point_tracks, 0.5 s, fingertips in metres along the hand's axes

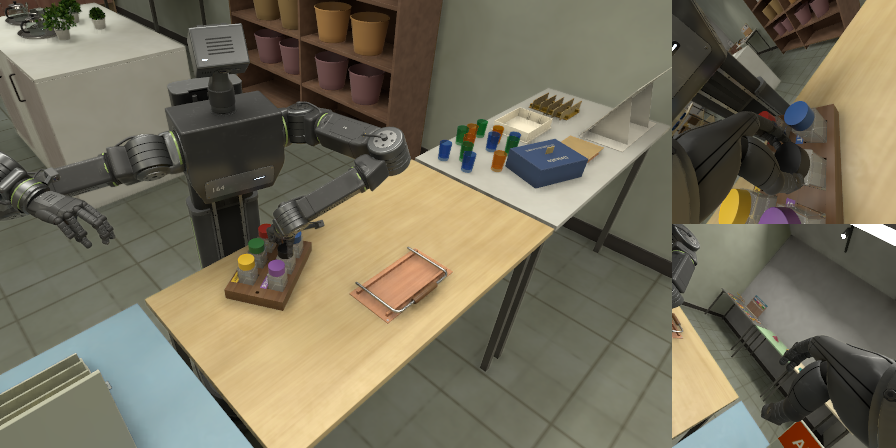R -439 28 858, 45 80 40, 82 -19 -54, 55, tips 12 6 104, 20 73 105, 5 73 105, -8 34 55, -18 33 50. L -141 68 1312, -2 79 61, 41 57 -71, 38, tips 13 -13 105, 20 -63 106, 5 -64 105, -8 -35 48, -18 -34 44. Base. Camera 970, 2 -79 -61
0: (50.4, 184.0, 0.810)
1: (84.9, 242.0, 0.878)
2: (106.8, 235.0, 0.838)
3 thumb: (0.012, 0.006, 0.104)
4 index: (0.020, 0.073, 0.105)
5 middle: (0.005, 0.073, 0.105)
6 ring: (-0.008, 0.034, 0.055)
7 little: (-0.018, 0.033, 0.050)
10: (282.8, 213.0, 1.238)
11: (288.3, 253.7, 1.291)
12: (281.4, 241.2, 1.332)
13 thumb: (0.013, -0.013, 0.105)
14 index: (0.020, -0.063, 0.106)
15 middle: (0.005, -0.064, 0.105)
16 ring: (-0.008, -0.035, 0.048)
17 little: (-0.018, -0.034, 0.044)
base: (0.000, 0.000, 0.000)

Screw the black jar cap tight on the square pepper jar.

0: (50.6, 183.7, 0.810)
1: (85.1, 241.6, 0.878)
2: (107.0, 234.6, 0.838)
5 middle: (0.005, 0.074, 0.105)
6 ring: (-0.008, 0.034, 0.054)
10: (282.8, 213.1, 1.238)
11: (287.0, 252.1, 1.297)
12: (282.6, 242.9, 1.327)
13 thumb: (0.013, -0.033, 0.100)
14 index: (0.019, -0.052, 0.104)
15 middle: (0.005, -0.055, 0.103)
16 ring: (-0.009, -0.036, 0.047)
17 little: (-0.018, -0.035, 0.043)
